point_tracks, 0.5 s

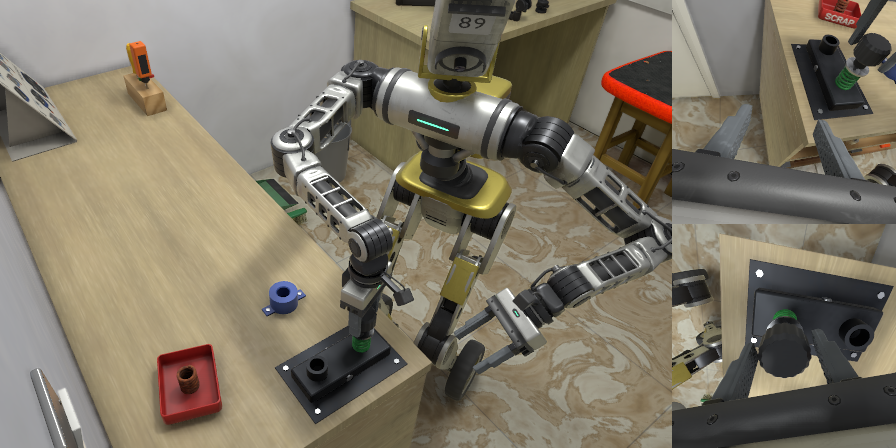R 55 182 1054, -1 74 67, -53 56 -64, 60. L 249 232 1000, -79 58 21, -29 -64 71, 68. Base. Camera 961, 1 -74 -67
0: (366.5, 274.9, 0.974)
1: (373.1, 303.3, 1.080)
2: (352.7, 330.9, 1.029)
10: (525.9, 313.1, 0.975)
11: (459.3, 330.0, 1.031)
12: (481.4, 368.5, 0.969)
base: (0.000, 0.000, 0.000)

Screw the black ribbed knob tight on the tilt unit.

0: (366.0, 274.5, 0.973)
1: (351.9, 302.8, 1.079)
2: (374.8, 330.8, 1.029)
